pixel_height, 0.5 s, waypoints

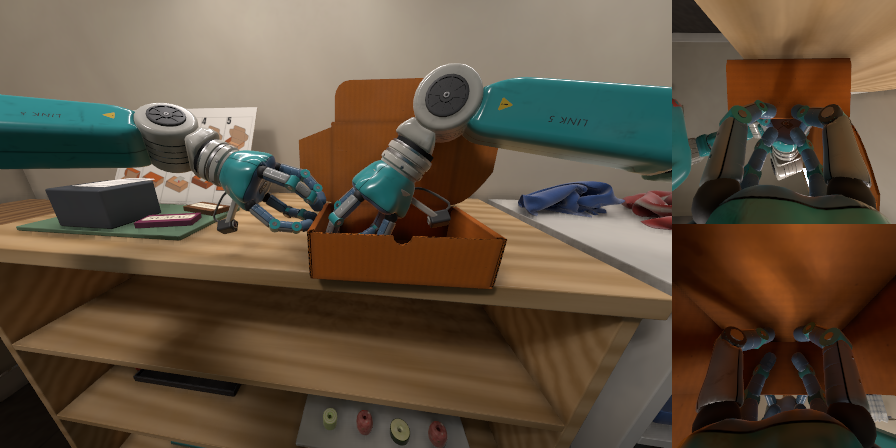R 13 138 307, -54 84 6, -66 -38 -64, 32, tips 0 -23 123, 23 0 123, 0 22 123, -22 0 123. L -34 89 308, 89 45 -9, -24 62 74, 26, tips 0 20 123, 21 0 124, 0 -19 123, -20 0 123. Base. Camera 162, 0 33 94, 100 0 0

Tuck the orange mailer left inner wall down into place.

R335240025503501518503t500500500i501500500m500502500r499500500 L312209074500500500499t500499500i499500499m500500500r499500500 B500500500
